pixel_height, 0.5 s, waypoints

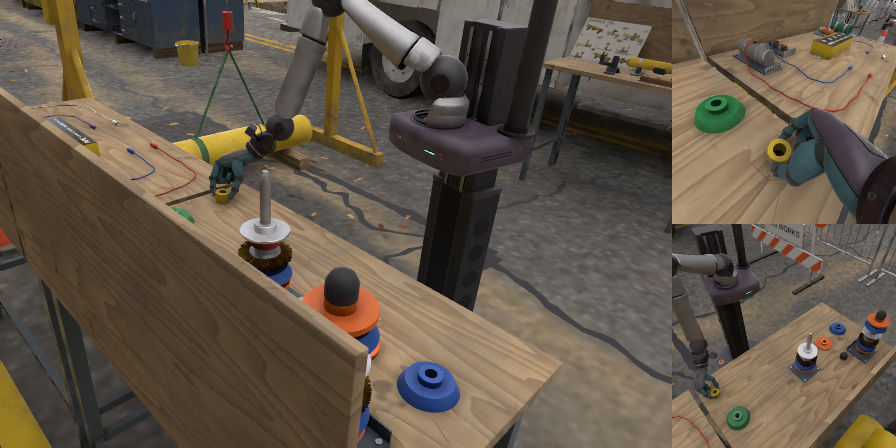R -269 627 1283, -18 87 -47, -93 0 36, 18, tips 14 22 124, 20 67 125, 6 44 69, -10 40 61, -21 40 56. Base. Camera 653, 3 48 88, 100 -6 0

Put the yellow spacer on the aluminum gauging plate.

R225177096500499500485t507527492i500474490m500500495r500501496l500501496 B499500500
